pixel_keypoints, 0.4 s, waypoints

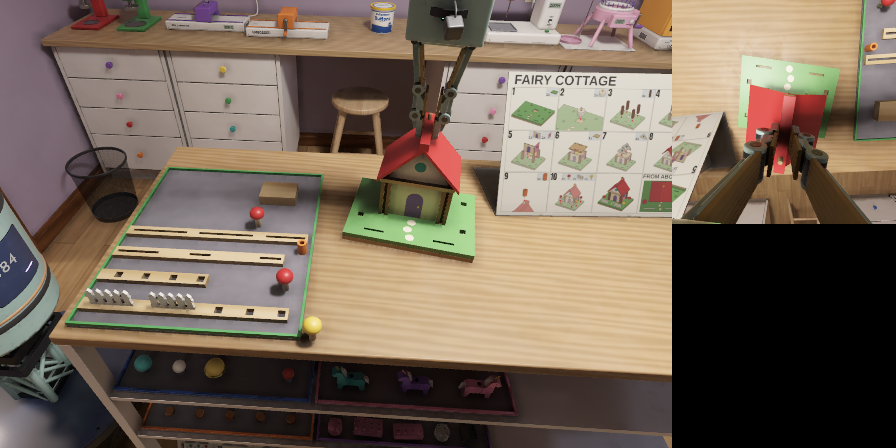R 174 -189 771, 1 69 72, -97 -18 18, 17. Camera 578, 2 -75 -66

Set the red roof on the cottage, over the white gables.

R602258502605353500577348503
